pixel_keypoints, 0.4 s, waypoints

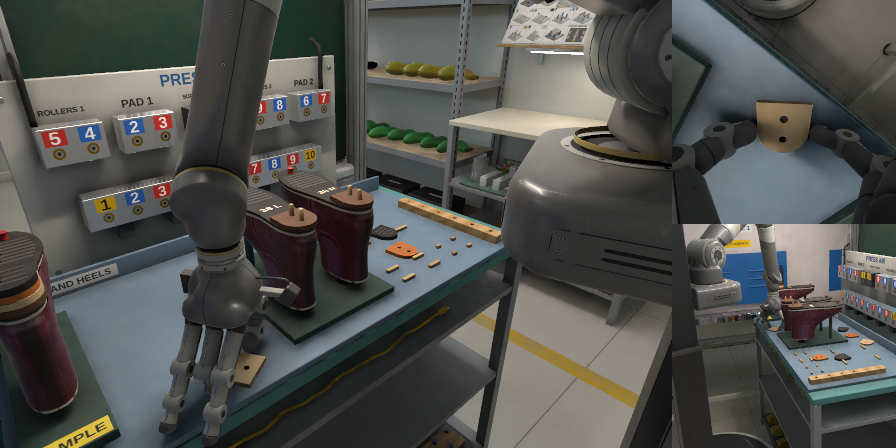R -145 208 636, 2 91 42, -27 41 -87, 55, tips 0 -40 163, 30 124 157, 0 38 166, -30 122 159. Base. Camera 479, -2 -91 -42

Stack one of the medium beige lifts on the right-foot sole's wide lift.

R391608501410690488392729514t500509497i500499501m500490496r500502498
